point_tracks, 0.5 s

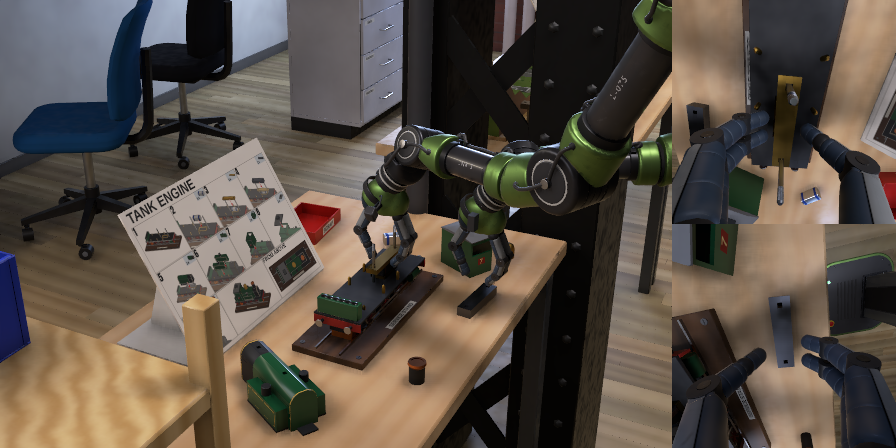R 269 90 1770, 2 91 42, 82 23 -52, 38, tips 0 -28 146, 12 27 147, -12 27 147. L 92 56 1774, 2 91 42, -88 -19 44, 34, tips 0 27 146, 12 -25 147, -12 -25 147. Base. Camera 1756, -2 -91 -42
0: (481.3, 212.5, 1.719)
1: (464.3, 266.7, 1.785)
2: (492.1, 274.5, 1.755)
3: (0.000, -0.028, 0.146)
4: (0.012, 0.027, 0.147)
5: (-0.012, 0.027, 0.147)
10: (384.3, 194.3, 1.723)
11: (371.1, 249.9, 1.785)
12: (397.0, 255.7, 1.762)
13: (0.000, 0.027, 0.146)
14: (0.012, -0.025, 0.147)
15: (-0.012, -0.025, 0.147)
base: (0.000, 0.000, 0.000)

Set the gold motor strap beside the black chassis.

0: (480.8, 212.5, 1.719)
1: (465.1, 267.1, 1.783)
2: (490.3, 274.2, 1.756)
3: (0.000, -0.026, 0.146)
4: (0.012, 0.025, 0.147)
5: (-0.012, 0.025, 0.147)
10: (384.3, 195.2, 1.724)
11: (377.0, 252.1, 1.781)
12: (391.1, 255.3, 1.768)
13: (0.000, 0.015, 0.146)
14: (0.012, -0.013, 0.147)
15: (-0.012, -0.012, 0.147)
